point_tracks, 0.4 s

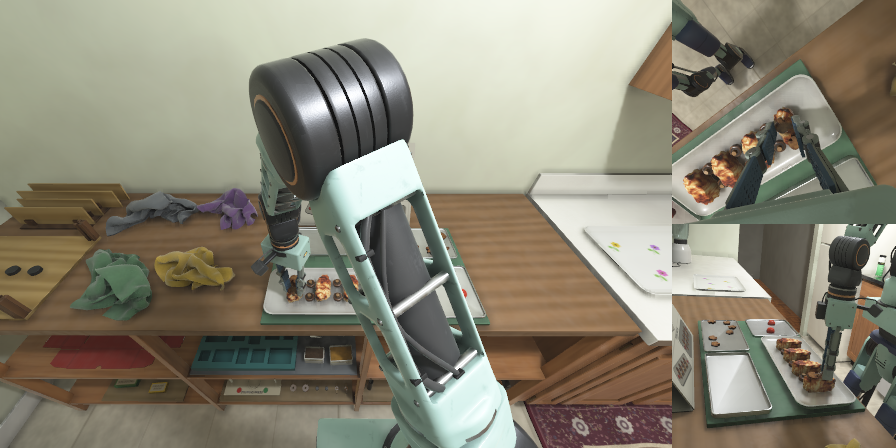R -116 169 716, -1 73 68, -94 -24 25, 29. Base. Camera 1569, 0 -73 -68
0: (287.2, 256.8, 0.634)
1: (300.6, 288.0, 0.710)
2: (284.3, 282.6, 0.722)
base: (0.000, 0.000, 0.000)

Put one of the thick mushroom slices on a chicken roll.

0: (287.3, 257.5, 0.636)
1: (301.9, 288.9, 0.711)
2: (283.2, 282.7, 0.725)
